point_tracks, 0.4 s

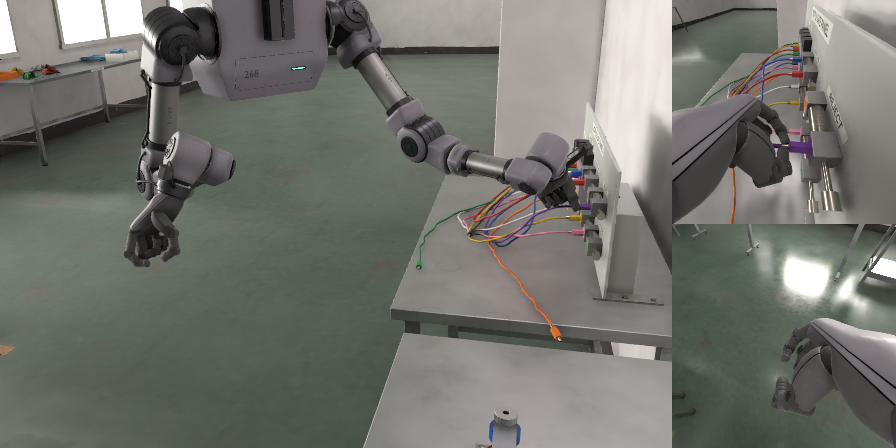R -340 79 1224, 26 95 -16, -92 29 25, 12, tips 15 28 108, 23 65 109, 5 43 74, -11 40 66, -27 38 60. L 571 -35 1531, 57 78 25, 8 25 -96, 0, tips 14 -38 108, 21 -54 112, 5 -45 62, -12 -43 55, -28 -40 51. Base. Camera 710, -4 -94 -35
0: (143.5, 204.8, 1.243)
1: (163.8, 262.2, 1.220)
2: (149.7, 266.7, 1.228)
3: (0.015, 0.028, 0.108)
4: (0.023, 0.065, 0.109)
5: (0.005, 0.043, 0.074)
6: (-0.011, 0.040, 0.066)
7: (-0.027, 0.038, 0.060)
10: (549.9, 168.0, 1.500)
11: (576.3, 209.4, 1.521)
12: (572.6, 207.5, 1.540)
13: (0.014, -0.038, 0.108)
14: (0.021, -0.054, 0.112)
15: (0.005, -0.045, 0.062)
16: (-0.012, -0.043, 0.055)
17: (-0.028, -0.040, 0.051)
base: (0.000, 0.000, 0.000)

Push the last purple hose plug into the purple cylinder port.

0: (142.9, 204.7, 1.243)
1: (163.2, 262.1, 1.220)
2: (149.1, 266.6, 1.228)
10: (549.0, 167.9, 1.499)
11: (576.3, 209.7, 1.516)
12: (570.9, 206.9, 1.544)
13: (0.015, -0.029, 0.108)
14: (0.022, -0.065, 0.109)
15: (0.005, -0.045, 0.072)
16: (-0.012, -0.039, 0.064)
17: (-0.028, -0.039, 0.058)
